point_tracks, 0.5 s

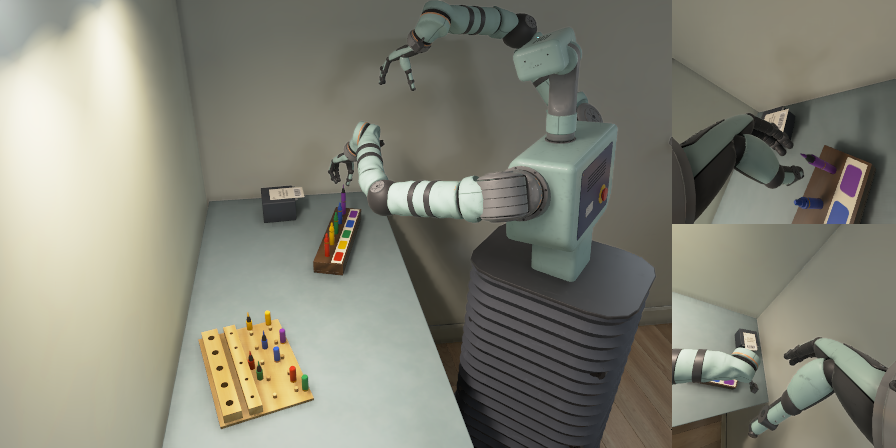R 166 -380 1494, 1 86 51, -78 -31 54, 81, tips 13 -10 103, 18 89 104, 3 90 105. L 21 -137 1740, 2 86 51, 81 29 -51, 25, tips 13 -20 105, 20 -58 105, 5 -59 105. Base. Camera 934, -2 -86 -51
0: (398.1, 37.4, 1.432)
1: (411.9, 86.3, 1.466)
2: (380.9, 79.9, 1.521)
3: (0.013, -0.010, 0.103)
4: (0.018, 0.089, 0.104)
5: (0.003, 0.090, 0.105)
10: (341.1, 144.5, 1.679)
11: (347.4, 181.7, 1.729)
12: (335.7, 178.1, 1.752)
13: (0.013, -0.020, 0.105)
14: (0.020, -0.058, 0.105)
15: (0.005, -0.059, 0.105)
base: (0.000, 0.000, 0.000)

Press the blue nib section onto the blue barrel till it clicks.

0: (397.7, 37.7, 1.431)
1: (411.6, 86.6, 1.465)
2: (380.5, 80.2, 1.520)
10: (328.4, 160.5, 1.586)
11: (336.0, 199.0, 1.637)
12: (323.1, 195.6, 1.657)
13: (0.013, -0.021, 0.105)
14: (0.020, -0.059, 0.106)
15: (0.005, -0.058, 0.106)
